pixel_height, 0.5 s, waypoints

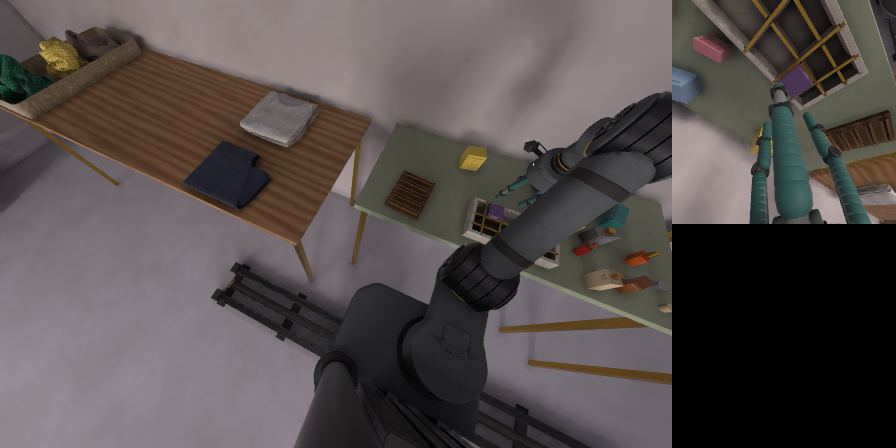R 589 618 431, 11 97 22, -41 25 -88, 66. Base. Camera 753, 0 89 46, 100 0 0

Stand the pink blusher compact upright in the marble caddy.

R512194135 B500464500
